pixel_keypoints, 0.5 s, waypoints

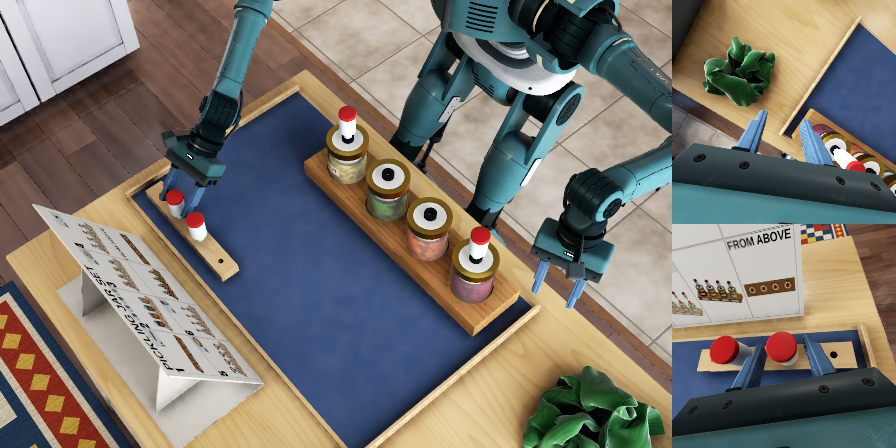R -316 -41 1735, -45 84 31, -75 -54 38, 51. L 348 108 1397, -11 72 69, -87 -40 28, 46. Base. Camera 1497, -2 -55 -84

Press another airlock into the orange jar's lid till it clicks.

R366395506 L738520500
